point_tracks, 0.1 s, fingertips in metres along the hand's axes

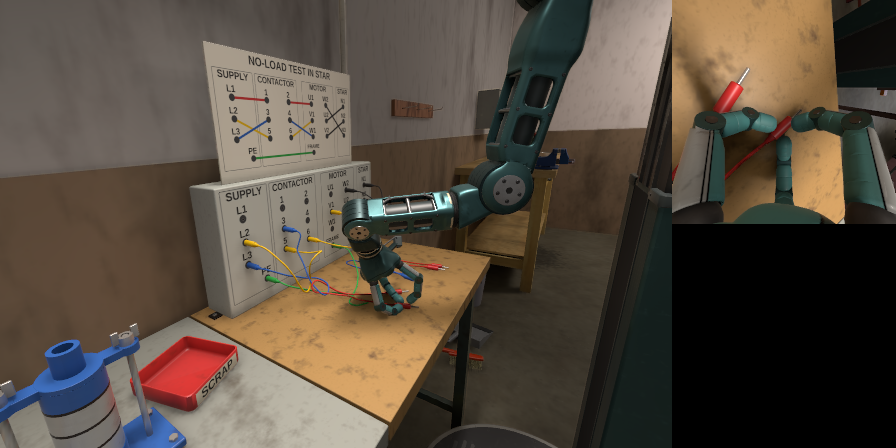R 156 185 708, 54 84 10, 18 0 -98, 20, tips 0 -18 136, 16 9 137, -16 9 136. Base. Camera 381, -4 -96 -27
0: (376.1, 261.1, 0.696)
1: (400.8, 302.8, 0.727)
2: (407.8, 307.4, 0.688)
3 thumb: (0.000, -0.018, 0.136)
4 index: (0.016, 0.009, 0.137)
5 middle: (-0.016, 0.009, 0.136)
base: (0.000, 0.000, 0.000)

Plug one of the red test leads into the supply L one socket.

0: (376.6, 262.7, 0.697)
1: (401.8, 304.7, 0.724)
2: (407.4, 308.5, 0.693)
3 thumb: (0.000, -0.014, 0.136)
4 index: (0.011, 0.006, 0.137)
5 middle: (-0.012, 0.007, 0.137)
